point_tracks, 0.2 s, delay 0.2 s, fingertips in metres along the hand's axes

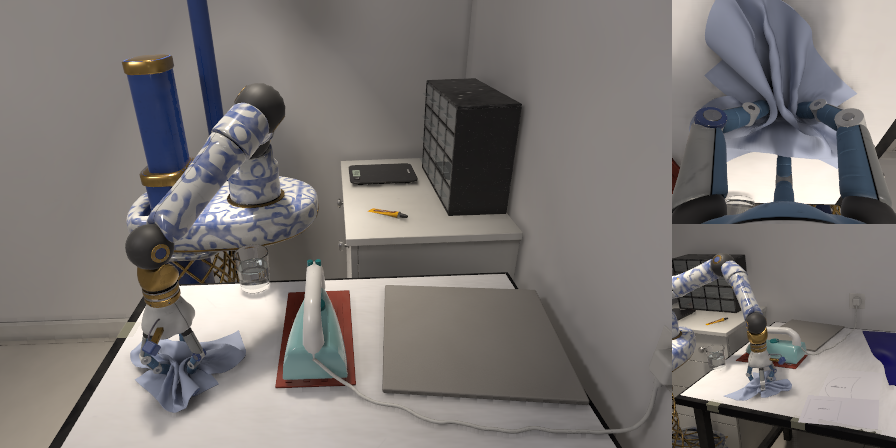R -294 262 855, 4 89 45, -89 -17 43, 33, tips 0 -27 144, 20 12 143, -19 11 144. Camera 618, -4 -89 -45
0: (165.9, 310.5, 0.802)
1: (189.6, 366.2, 0.844)
2: (169.0, 357.6, 0.866)
3 thumb: (0.000, -0.027, 0.144)
4 index: (0.020, 0.012, 0.143)
5 middle: (-0.019, 0.011, 0.144)

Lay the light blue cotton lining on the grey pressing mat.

0: (166.2, 311.4, 0.802)
1: (191.0, 367.5, 0.843)
2: (168.2, 358.0, 0.868)
3 thumb: (0.000, -0.029, 0.146)
4 index: (0.023, 0.013, 0.145)
5 middle: (-0.023, 0.014, 0.146)
